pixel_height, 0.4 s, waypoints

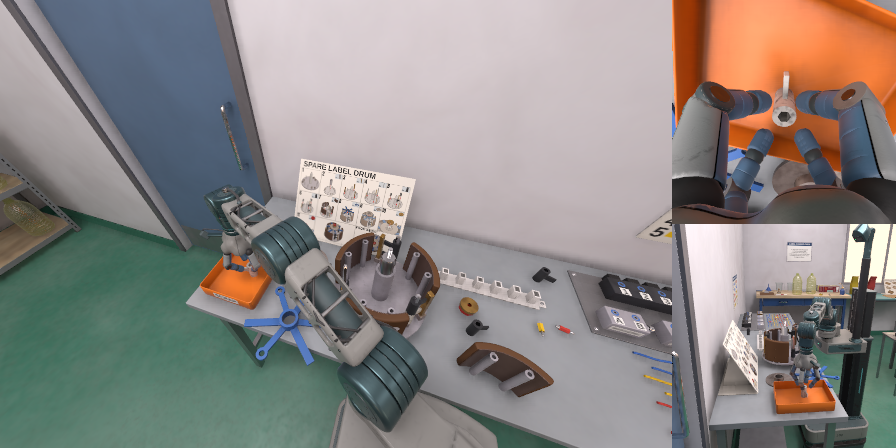R -289 664 481, 0 100 0, 71 0 70, 40, tips 0 -30 158, 29 0 158, 0 30 158, -30 0 158. Base. Camera 740, 0 71 70, 100 0 0

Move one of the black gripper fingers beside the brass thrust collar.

R280235182500484500501t500500500i500500500m500500500r500500500 B500500500
